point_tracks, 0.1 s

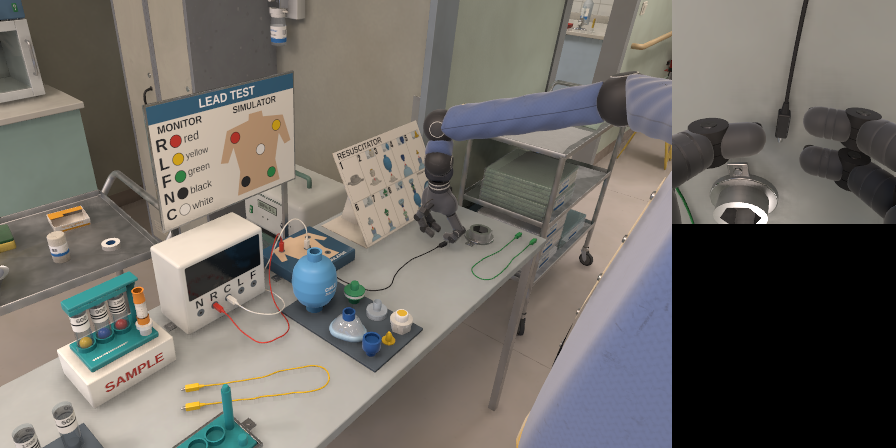R 312 35 1578, 14 77 62, -68 -38 63, 24, tips 0 -24 159, 15 22 160, -15 22 160. Base. Camera 862, 2 -86 -50
0: (438.5, 203.0, 1.503)
1: (445.2, 237.7, 1.564)
2: (433.4, 231.9, 1.592)
3: (0.000, -0.024, 0.159)
4: (0.015, 0.022, 0.160)
5: (-0.015, 0.022, 0.160)
base: (0.000, 0.000, 0.000)

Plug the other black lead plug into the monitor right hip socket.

0: (437.6, 203.1, 1.503)
1: (444.5, 237.8, 1.564)
2: (432.7, 231.9, 1.591)
3: (0.000, -0.024, 0.158)
